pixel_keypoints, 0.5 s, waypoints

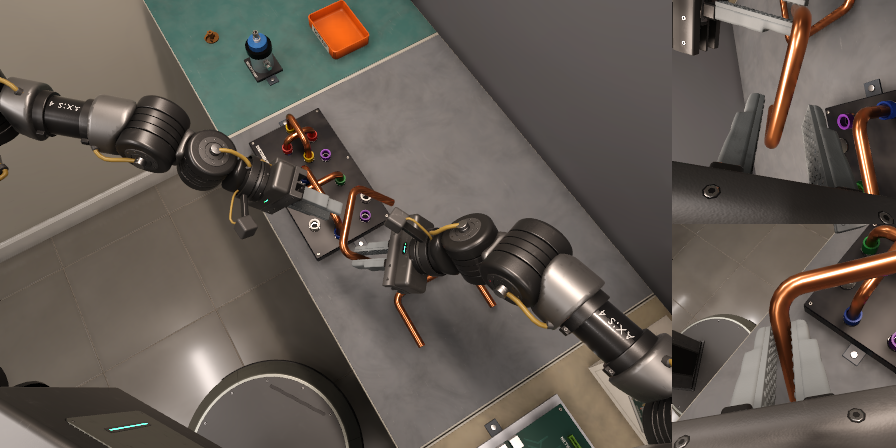R 43 56 760, -69 11 71, 19 -93 33, 13. L -13 -23 755, 84 33 43, -51 19 84, 30. Base. Camera 1745, -2 -34 -94

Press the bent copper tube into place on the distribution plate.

R584542499524557502526540497 L436444511493487510508478510 B500500500
